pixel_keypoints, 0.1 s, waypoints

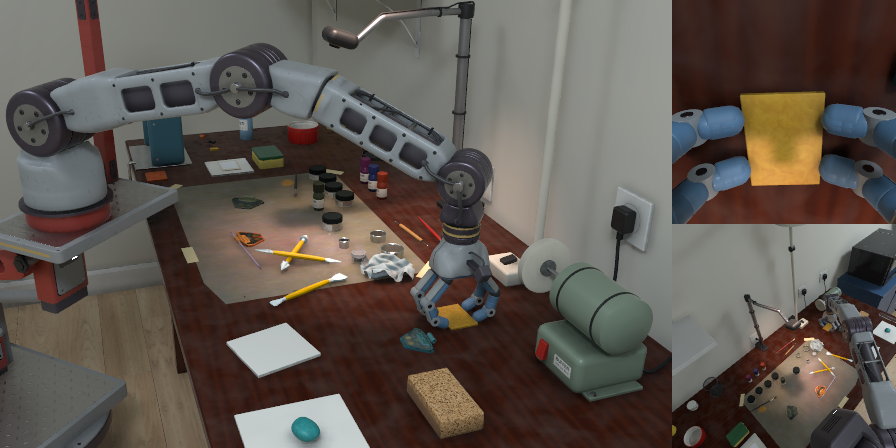R 198 159 1263, 0 92 40, -94 14 -31, 45, tips 18 -31 132, 18 30 131, -18 30 131, -18 -30 131. Base. Camera 648, 0 -92 -40

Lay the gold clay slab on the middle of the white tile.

R622541499630633497604641501t500502501i500494498m500493498r500506498 B500500500
